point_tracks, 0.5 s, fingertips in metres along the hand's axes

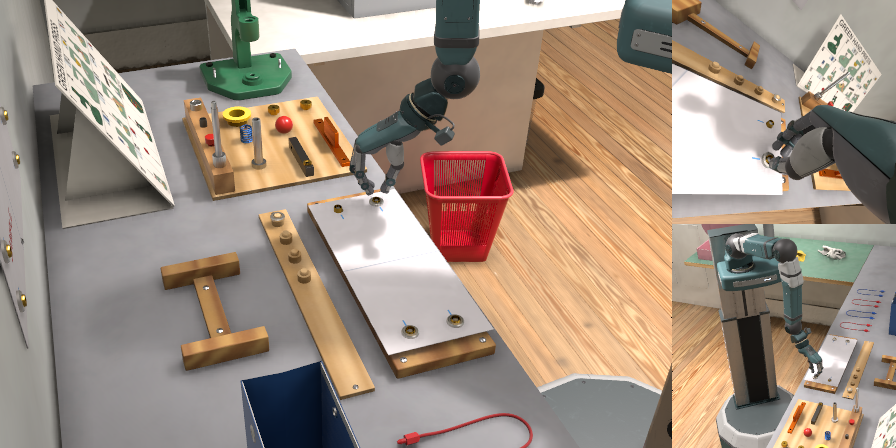R 70 -65 1390, 0 81 59, -99 -8 12, 10, tips 15 34 124, 24 59 125, 6 59 125. Base. Camera 811, 0 -81 -59
0: (378.6, 122.3, 1.319)
1: (385.1, 185.2, 1.388)
2: (367.7, 183.8, 1.392)
3 thumb: (0.015, 0.034, 0.124)
4 index: (0.024, 0.059, 0.125)
5 middle: (0.006, 0.059, 0.125)
base: (0.000, 0.000, 0.000)

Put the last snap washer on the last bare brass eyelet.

0: (362.6, 117.9, 1.310)
1: (376.7, 181.9, 1.378)
2: (345.9, 179.7, 1.383)
3 thumb: (0.015, 0.023, 0.124)
4 index: (0.024, 0.071, 0.125)
5 middle: (0.006, 0.070, 0.125)
